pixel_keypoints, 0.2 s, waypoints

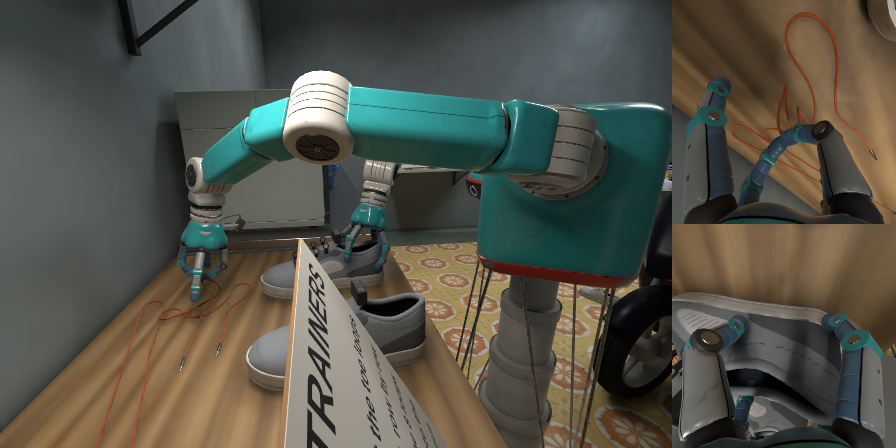R 56 82 758, -23 97 -1, 81 18 -56, 91, tips 0 -57 123, 59 0 124, 0 48 123, -54 0 123. L -277 113 672, -17 95 24, 96 11 25, 0, tips 0 4 113, 75 0 122, 0 -5 113, -75 0 122. Base. Camera 364, -3 -95 -30

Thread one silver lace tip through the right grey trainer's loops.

R533477500505544495541559505t500538494i451496490m500456485r548496487 L373523517374603516364602516t500481479i501500500m500526471r500500500 B500500499
